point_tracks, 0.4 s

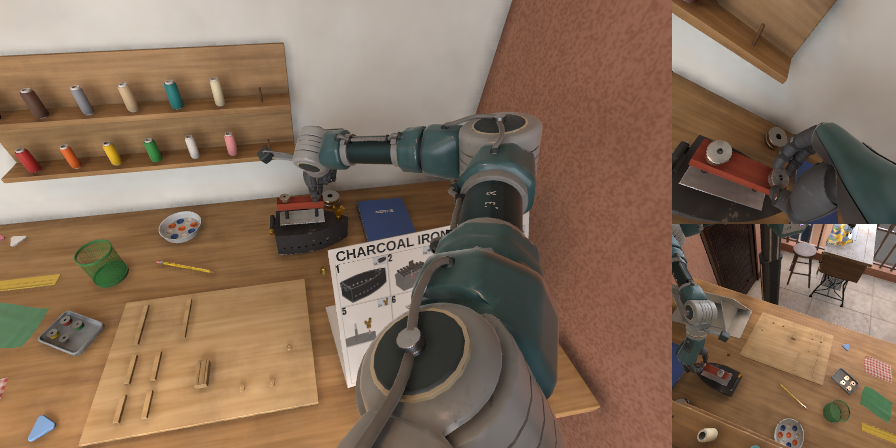R -52 -77 826, 0 71 70, 5 -70 71, 16, tips 15 33 123, 24 64 125, 5 64 124, -10 42 56, -22 42 51. Base. Head -60 45. Camera 704, 0 -71 -71
0: (312.2, 152.7, 0.742)
1: (314.0, 197.6, 0.813)
2: (315.3, 188.6, 0.839)
3: (0.015, 0.033, 0.123)
4: (0.024, 0.064, 0.125)
5: (0.005, 0.064, 0.124)
6: (-0.010, 0.042, 0.056)
7: (-0.022, 0.042, 0.051)
base: (0.000, 0.000, 0.000)
head: (-1.039, 0.779)

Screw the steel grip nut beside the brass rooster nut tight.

0: (312.6, 151.6, 0.742)
1: (312.8, 194.7, 0.819)
2: (317.4, 190.1, 0.832)
3: (0.018, 0.058, 0.113)
4: (0.022, 0.051, 0.120)
5: (0.005, 0.053, 0.120)
6: (-0.011, 0.042, 0.056)
7: (-0.021, 0.041, 0.051)
